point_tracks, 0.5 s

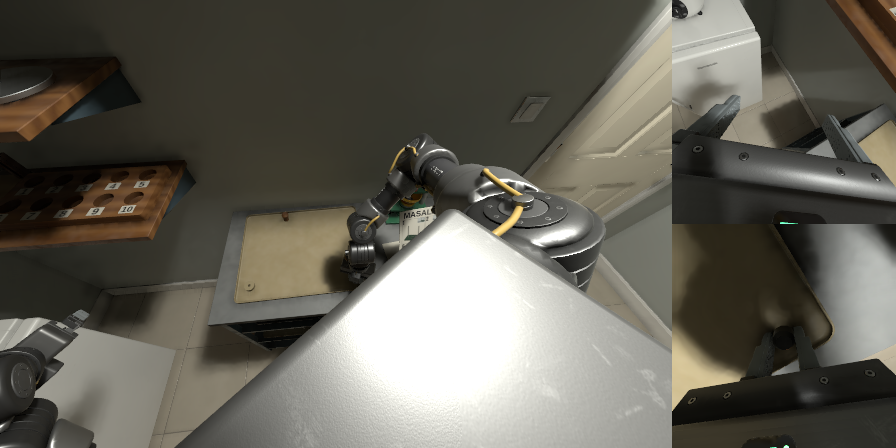R 74 204 833, 0 59 81, 95 24 -18, 27. L -547 226 422, -61 10 79, 54 -68 50, 110. Base. Head -41 54. Camera 811, 0 -59 -81
0: (357.5, 263.7, 0.736)
1: (348.8, 276.2, 0.837)
2: (361.0, 279.8, 0.829)
10: (11.1, 369.0, 0.327)
11: (82.8, 312.4, 0.455)
12: (0.4, 378.2, 0.389)
base: (0.000, 0.000, 0.000)
head: (-0.708, 0.939)

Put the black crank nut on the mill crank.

0: (359.2, 255.8, 0.694)
1: (351.3, 270.3, 0.794)
2: (361.2, 273.2, 0.788)
